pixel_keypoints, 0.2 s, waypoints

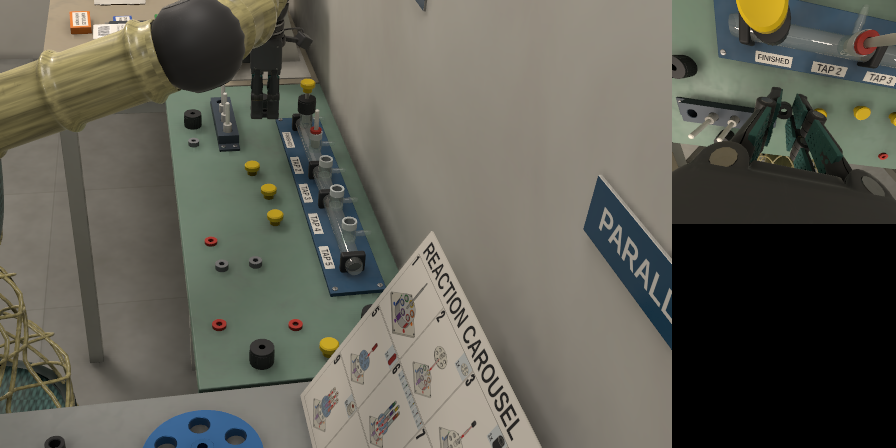R -133 -220 1653, -6 81 58, 8 58 -81, 17. Camera 881, 7 -81 -58

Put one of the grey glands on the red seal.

R447208481444294480444305483
